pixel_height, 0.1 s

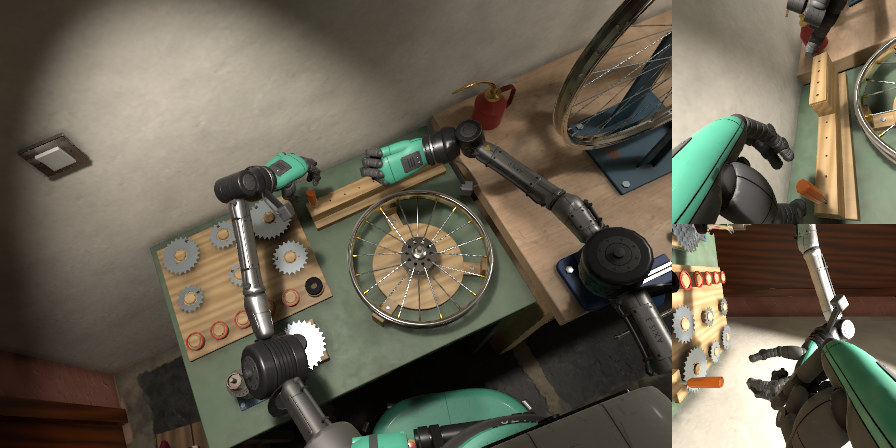R -38 921 523, -70 57 43, -66 -28 -69, 0, tips 21 44 80, 17 48 124, 6 44 75, -10 40 66, -23 39 60. L -182 975 509, 9 99 6, -62 10 -78, 39, tips 15 -20 124, 24 -74 125, 6 -74 125, -10 -40 66, -22 -39 59. Base. Camera 1181, -10 91 39, 99 11 0

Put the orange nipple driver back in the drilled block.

R367167261500500500500t500500500i500500500m500500500r500500501l500500500 L302195246499500499501t500500500i500500500m500500500r500500499l500500500
